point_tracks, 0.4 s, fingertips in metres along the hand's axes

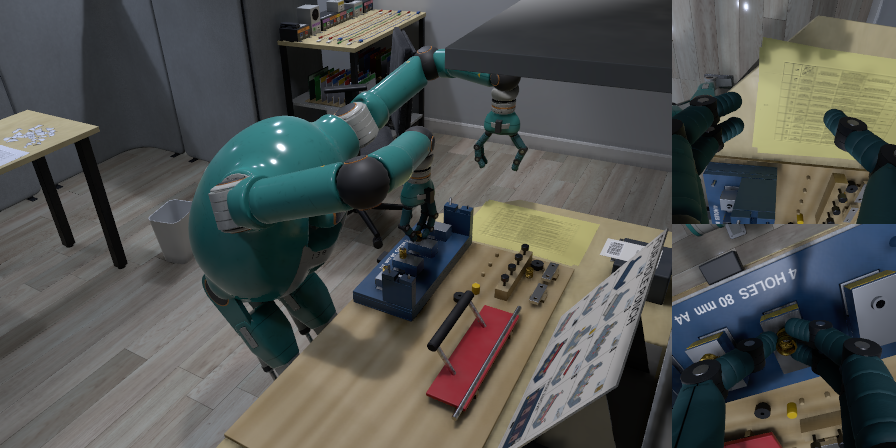R 193 23 1409, 7 85 52, 77 -38 51, 7, tips 0 -13 145, 12 9 146, -12 12 146. L 433 -161 1574, 7 86 51, 87 19 -45, 67, tips 0 42 145, 12 -42 146, -12 -42 146. Base. Camera 852, -7 -85 -52
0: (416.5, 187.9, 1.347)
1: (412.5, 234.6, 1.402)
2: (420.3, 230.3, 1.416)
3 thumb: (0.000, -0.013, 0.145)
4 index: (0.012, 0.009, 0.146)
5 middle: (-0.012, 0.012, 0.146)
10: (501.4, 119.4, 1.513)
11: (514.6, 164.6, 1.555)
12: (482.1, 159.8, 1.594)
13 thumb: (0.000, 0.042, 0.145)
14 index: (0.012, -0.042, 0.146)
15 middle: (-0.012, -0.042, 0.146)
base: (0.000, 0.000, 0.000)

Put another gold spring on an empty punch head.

0: (416.6, 187.4, 1.346)
1: (411.1, 235.0, 1.399)
2: (421.9, 229.1, 1.418)
3 thumb: (0.000, -0.019, 0.145)
4 index: (0.012, 0.015, 0.146)
5 middle: (-0.012, 0.018, 0.146)
10: (504.7, 125.5, 1.489)
11: (510.3, 170.9, 1.535)
12: (492.3, 166.5, 1.564)
13 thumb: (0.000, 0.023, 0.145)
14 index: (0.012, -0.022, 0.146)
15 middle: (-0.012, -0.022, 0.146)
